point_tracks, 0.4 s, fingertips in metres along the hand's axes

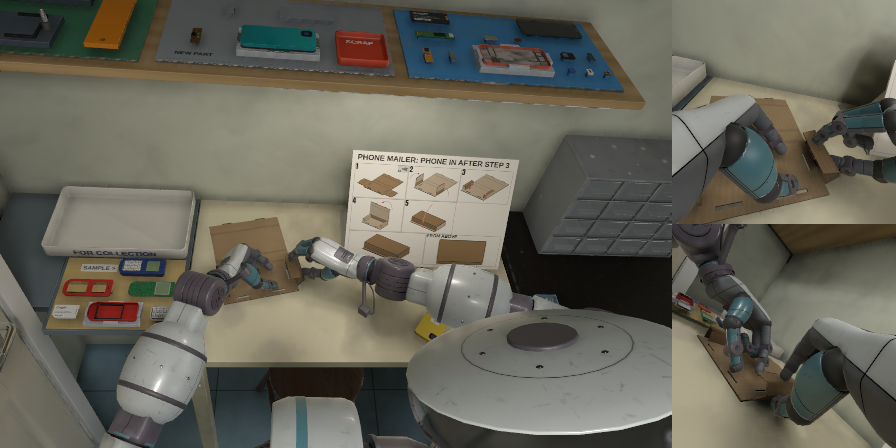R -89 101 1340, -65 22 73, -59 -74 -31, 13, tips 21 34 153, 23 81 155, 9 54 93. L -166 126 1327, 59 37 72, 29 74 -61, 20, tips 21 -30 153, 22 -86 155, 9 -54 93. Base. Camera 1122, 11 -65 -75
0: (330.6, 255.0, 1.253)
1: (303.6, 268.1, 1.345)
2: (295.4, 258.5, 1.335)
3 thumb: (0.021, 0.034, 0.153)
4 index: (0.023, 0.081, 0.155)
5 middle: (0.009, 0.054, 0.093)
10: (232.5, 258.3, 1.241)
11: (269.5, 280.2, 1.315)
12: (266.1, 267.5, 1.339)
13 thumb: (0.021, -0.030, 0.153)
14 index: (0.022, -0.086, 0.155)
15 middle: (0.009, -0.054, 0.093)
base: (0.000, 0.000, 0.000)

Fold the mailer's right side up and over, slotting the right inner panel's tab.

0: (321.9, 248.0, 1.252)
1: (300.4, 265.9, 1.347)
2: (294.7, 260.5, 1.343)
3 thumb: (0.022, 0.041, 0.152)
4 index: (0.024, 0.073, 0.153)
5 middle: (0.009, 0.054, 0.086)
10: (233.4, 260.0, 1.247)
11: (270.1, 282.3, 1.320)
12: (266.6, 269.1, 1.346)
13 thumb: (0.016, -0.028, 0.153)
14 index: (0.020, -0.087, 0.154)
15 middle: (0.009, -0.054, 0.092)
